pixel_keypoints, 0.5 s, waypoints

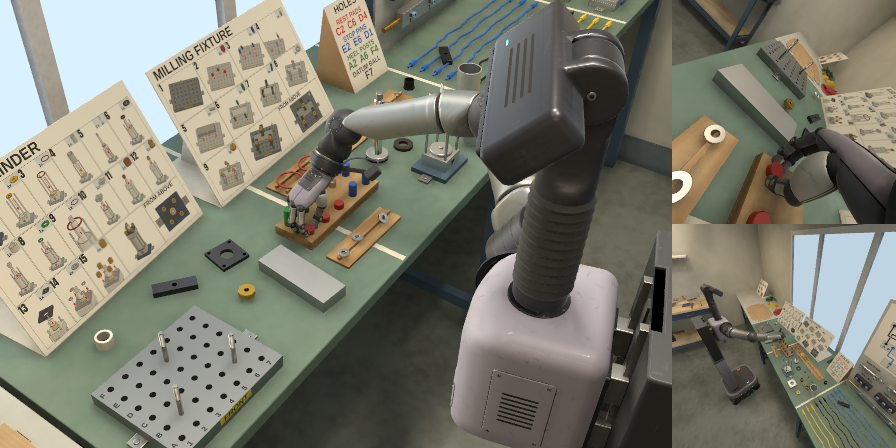R -50 6 1451, 0 76 65, -77 42 -49, 12, tips 12 26 104, 20 51 105, 5 51 104, -8 34 48. Base. Camera 1819, -1 -76 -65

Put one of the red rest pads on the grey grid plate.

R456410449463487449454494453t501513496i499491497m500494498r500500500 B500500500
